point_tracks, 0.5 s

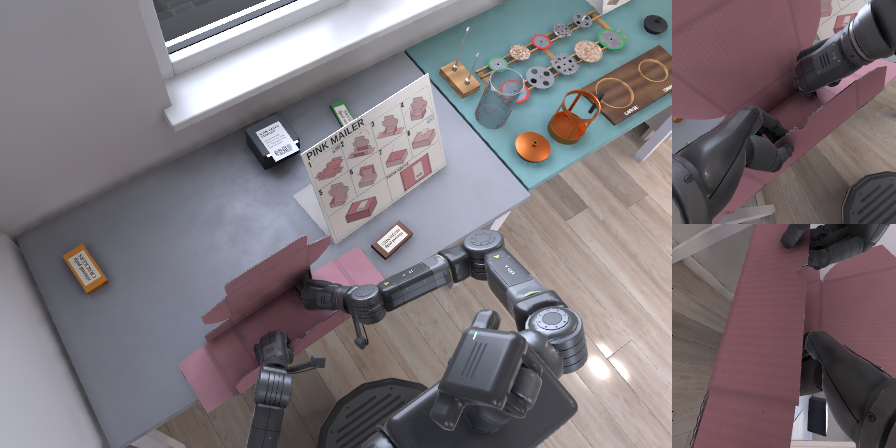R -58 173 1483, -15 -18 97, -98 11 -14, 0, tips 15 44 122, 24 55 125, 4 57 124, -12 57 121, -27 57 110. L -114 303 1378, 19 34 92, 37 84 -39, 0, tips 20 -45 121, 22 -57 125, 5 -53 123, -11 -50 120, -28 -54 109. Base. Camera 1428, 5 -44 -89
0: (318.3, 304.9, 1.367)
1: (316.2, 289.5, 1.485)
2: (308.5, 290.5, 1.482)
3: (0.015, 0.044, 0.122)
4: (0.024, 0.055, 0.125)
5: (0.004, 0.057, 0.124)
6: (-0.012, 0.057, 0.121)
7: (-0.027, 0.057, 0.110)
10: (272.9, 342.3, 1.267)
11: (288.7, 353.7, 1.374)
12: (285.9, 345.9, 1.382)
13: (0.020, -0.045, 0.121)
14: (0.022, -0.057, 0.125)
15: (0.005, -0.053, 0.123)
16: (-0.011, -0.050, 0.120)
17: (-0.028, -0.054, 0.109)
base: (0.000, 0.000, 0.000)

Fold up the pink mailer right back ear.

0: (318.7, 305.3, 1.379)
1: (317.3, 290.5, 1.498)
2: (309.6, 291.4, 1.495)
3: (0.020, 0.072, 0.106)
4: (0.020, 0.039, 0.117)
5: (0.004, 0.049, 0.120)
6: (-0.012, 0.055, 0.120)
7: (-0.027, 0.054, 0.109)
10: (273.8, 342.4, 1.271)
11: (289.8, 354.1, 1.377)
12: (287.0, 346.3, 1.385)
13: (0.020, -0.044, 0.121)
14: (0.022, -0.058, 0.125)
15: (0.004, -0.055, 0.123)
16: (-0.011, -0.051, 0.120)
17: (-0.028, -0.056, 0.109)
